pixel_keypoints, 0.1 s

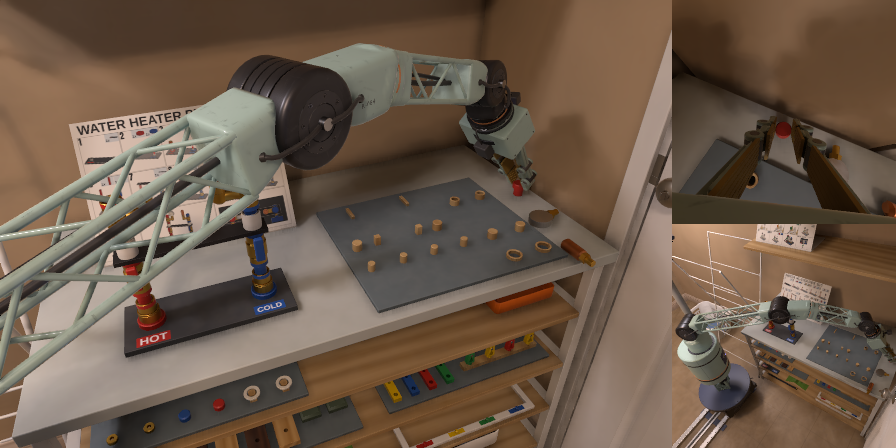R 438 -113 1162, 51 45 73, 60 43 -68, 30. Base. Camera 623, -4 -83 -55

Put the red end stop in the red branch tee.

R668374482673414481688423487 B500500500
